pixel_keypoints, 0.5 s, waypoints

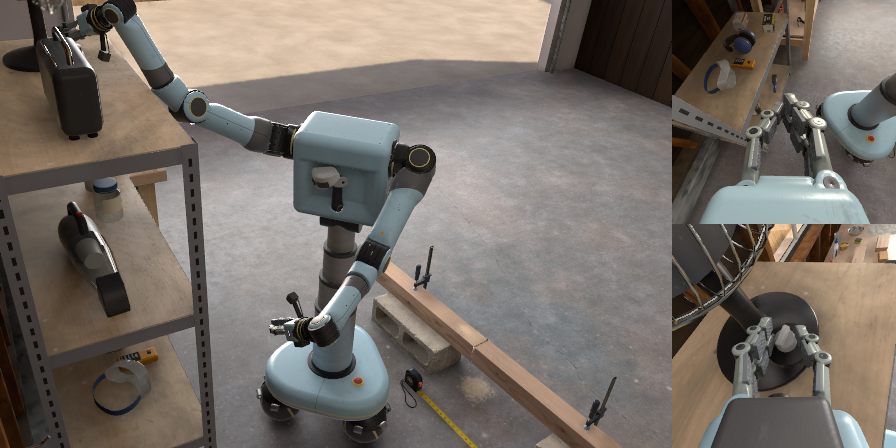R -742 -516 1742, -82 14 56, 53 -21 82, 30. L -180 299 1819, -65 9 76, 73 -22 65, 0. Camera 2093, 6 -84 -53

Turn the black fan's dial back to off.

R260200501228220505238221496 L462655500
